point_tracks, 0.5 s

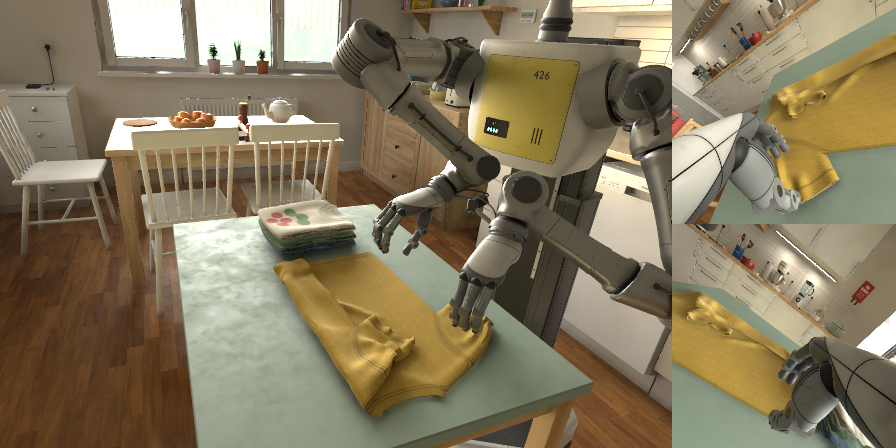R 133 52 948, -33 90 28, -87 -18 -45, 46, tips 14 20 134, 25 81 135, 6 82 135, -11 82 132. L 244 161 790, -6 92 39, 63 -27 73, 57, tips 13 -14 134, 25 -88 136, 6 -88 135, -12 -88 131. Camera 489, 5 -91 -41
0: (416.4, 196.5, 0.914)
1: (407.3, 248.9, 0.963)
2: (383.2, 244.3, 0.933)
3: (0.014, 0.020, 0.134)
4: (0.025, 0.081, 0.135)
5: (0.006, 0.082, 0.135)
6: (-0.011, 0.082, 0.132)
10: (481.3, 252.7, 0.743)
11: (476.6, 302.5, 0.818)
12: (459.7, 320.3, 0.762)
13: (0.013, -0.014, 0.134)
14: (0.025, -0.088, 0.136)
15: (0.006, -0.088, 0.135)
16: (-0.012, -0.088, 0.131)

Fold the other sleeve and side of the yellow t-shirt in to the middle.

0: (416.3, 196.5, 0.914)
1: (407.3, 248.9, 0.963)
2: (383.2, 244.4, 0.933)
3: (0.013, 0.020, 0.134)
4: (0.025, 0.082, 0.135)
10: (480.1, 259.8, 0.747)
11: (475.6, 308.6, 0.823)
12: (458.7, 326.8, 0.766)
13: (0.013, -0.015, 0.134)
14: (0.025, -0.088, 0.135)
